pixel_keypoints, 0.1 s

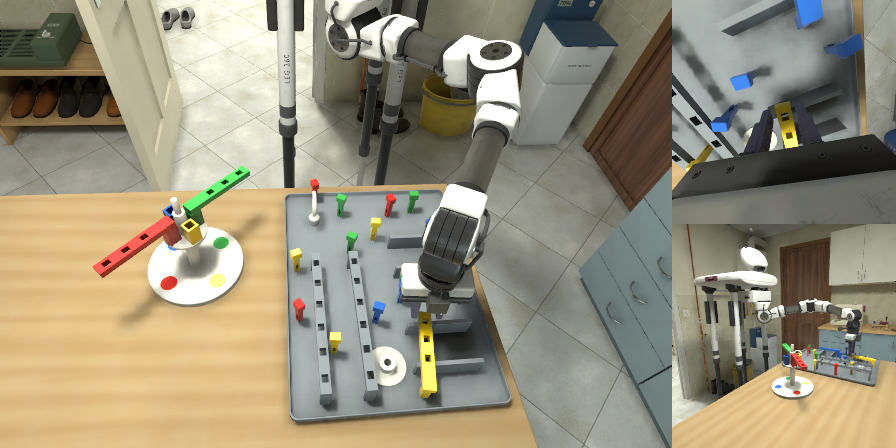R 163 155 771, 2 62 79, 100 2 -4, 33. Base. Camera 761, 5 -63 -78

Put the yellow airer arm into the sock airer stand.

R598580513574631511603633510 B500500500
